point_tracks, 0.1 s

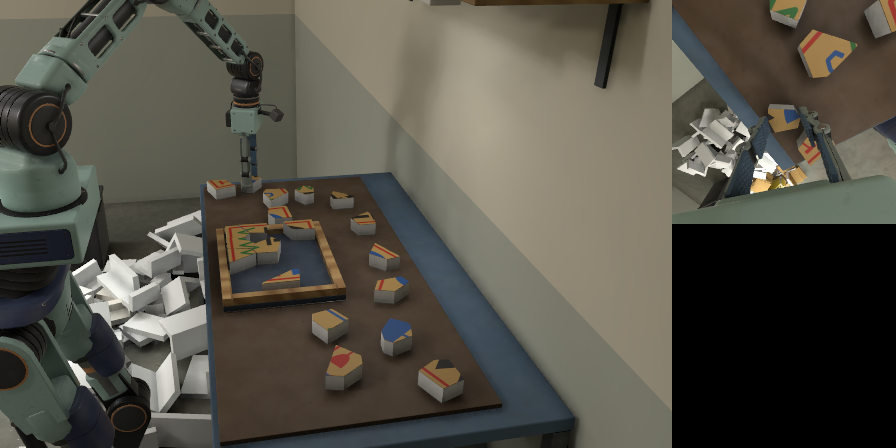R -220 -127 1681, -2 90 44, -10 44 -89, 52. Base. Camera 683, 1 -90 -44
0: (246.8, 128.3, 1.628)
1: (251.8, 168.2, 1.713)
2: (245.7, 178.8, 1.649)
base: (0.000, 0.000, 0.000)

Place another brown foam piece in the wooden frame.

0: (246.8, 127.9, 1.627)
1: (251.1, 169.0, 1.705)
2: (246.5, 177.0, 1.656)
